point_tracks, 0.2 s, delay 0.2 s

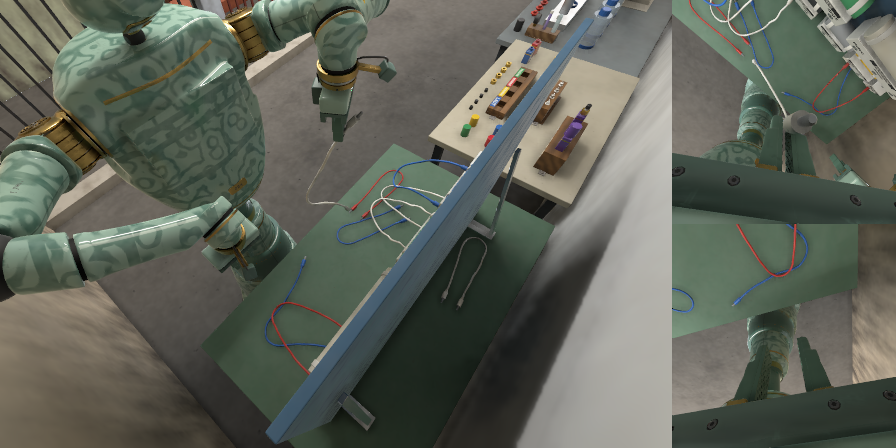R -220 81 739, -7 40 91, -67 66 -34, 30. L 6 -186 646, 2 51 86, -17 85 -50, 5. Base. Camera 1859, -6 -51 -86
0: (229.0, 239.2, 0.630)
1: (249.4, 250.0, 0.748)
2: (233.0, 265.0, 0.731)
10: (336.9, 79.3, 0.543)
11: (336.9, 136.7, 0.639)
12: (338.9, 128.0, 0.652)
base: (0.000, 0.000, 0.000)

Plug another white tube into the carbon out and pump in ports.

0: (228.5, 239.0, 0.630)
1: (249.0, 249.8, 0.748)
2: (232.6, 264.8, 0.731)
10: (336.3, 78.8, 0.543)
11: (336.5, 135.4, 0.641)
12: (338.1, 128.5, 0.651)
base: (0.028, -0.032, 0.062)
